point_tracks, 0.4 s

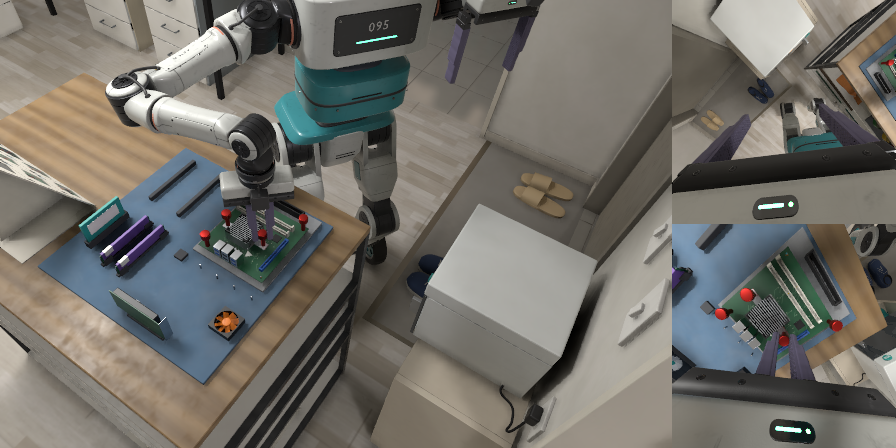R -151 18 1021, -5 62 78, 98 -13 17, 18. L 293 -313 1007, -6 62 78, -92 26 -28, 128. Base. Camera 903, 6 -62 -78
0: (257.3, 192.5, 0.927)
1: (251.8, 233.0, 1.017)
2: (270.5, 230.5, 1.024)
10: (498.2, 11.8, 0.913)
11: (448.1, 74.9, 0.987)
12: (509.7, 61.9, 1.028)
base: (0.000, 0.000, 0.000)

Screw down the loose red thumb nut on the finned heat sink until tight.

0: (257.1, 192.8, 0.927)
1: (257.9, 229.1, 1.025)
2: (264.5, 234.5, 1.017)
